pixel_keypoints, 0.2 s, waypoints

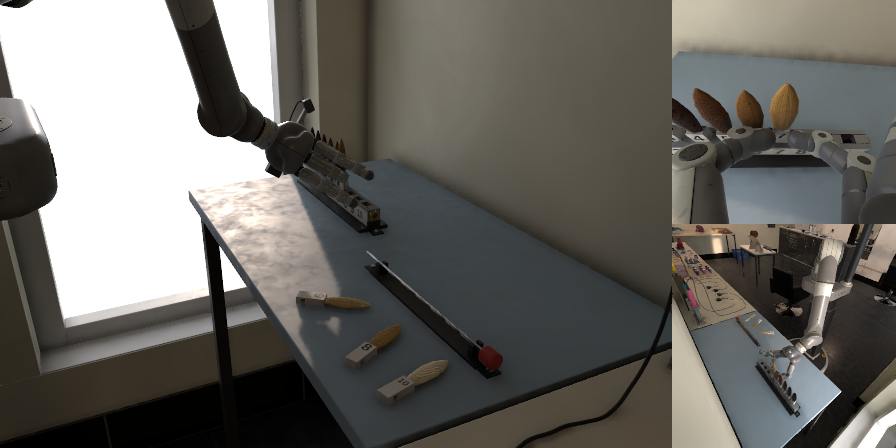R 10 -102 1294, 79 39 47, 37 32 -87, 12, tips 0 -21 158, 30 125 156, 0 14 160, -30 126 155. Camera 500, -2 -92 -40

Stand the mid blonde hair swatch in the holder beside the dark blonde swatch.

R462386496502428497507432505t500508495i500502498m500487493r500500500
